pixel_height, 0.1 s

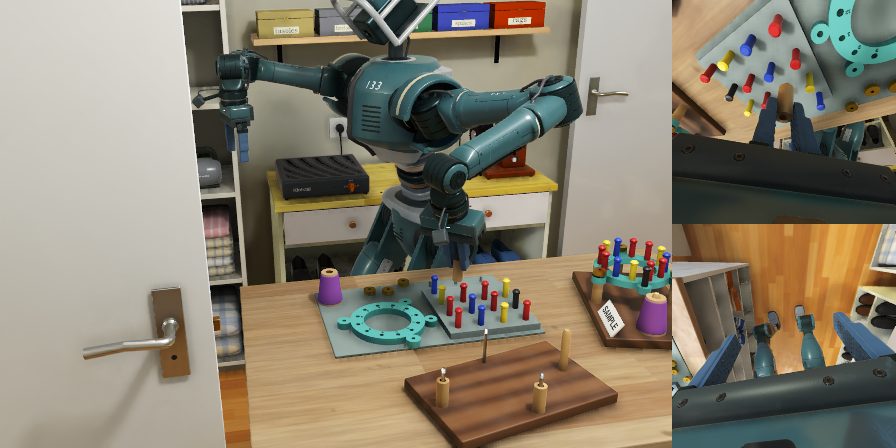R -258 433 1652, 0 100 0, -40 0 92, 110. L 222 542 1195, 19 94 28, -83 0 56, 17. Base. Camera 673, -1 36 93, 100 3 0

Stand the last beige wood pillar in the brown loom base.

R237151240 L465270137499507500483
